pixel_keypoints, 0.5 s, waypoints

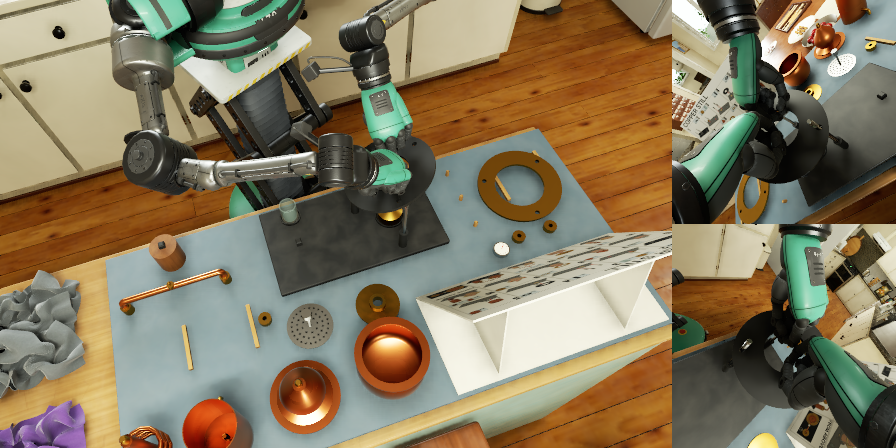R 76 -55 908, 6 54 84, 72 -60 34, 0, tips 20 55 99, 18 56 112, 6 46 60, -11 44 54, -23 42 49. L 91 -134 951, 18 50 85, -24 -81 53, 0, tips 22 -66 90, 18 -60 112, 6 -45 65, -10 -42 58, -22 -41 52. Base. Camera 929, -7 -51 -85

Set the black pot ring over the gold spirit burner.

R535388494532459495539450495t500504497i506475479m500498506r500498504l502498505 L536325505543382505546394505t496511512i503521487m500499496r500498496l500499497 B500500501
